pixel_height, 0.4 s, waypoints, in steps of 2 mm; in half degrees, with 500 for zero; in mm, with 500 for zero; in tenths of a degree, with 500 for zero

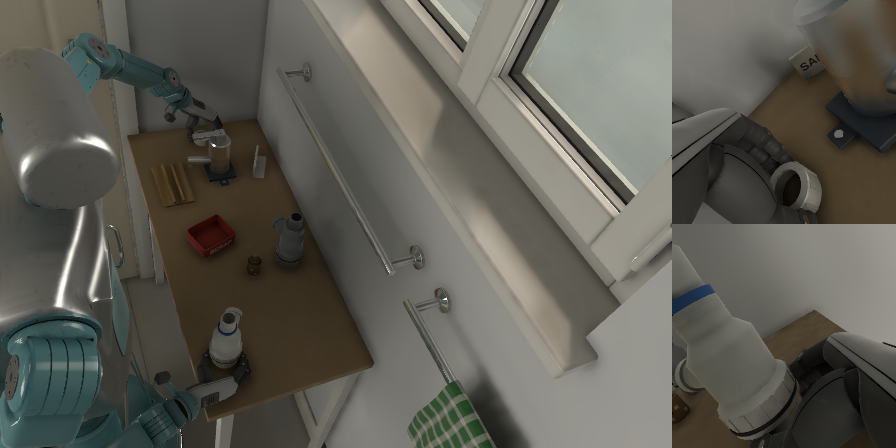R -28 1169 566, 5 31 95, 100 0 -5, 51, tips 15 12 124, 21 78 125, 4 79 125. L -182 1171 1265, 0 100 0, -94 0 -35, 44, tips 15 -14 125, 21 -73 125, 4 -73 125. Base. Camera 1949, 14 76 64, 98 -19 0

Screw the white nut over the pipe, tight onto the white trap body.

R225355390500500500485t502541488i500474494m500486496 L202129403500501500483t502477496i500512497m501509498
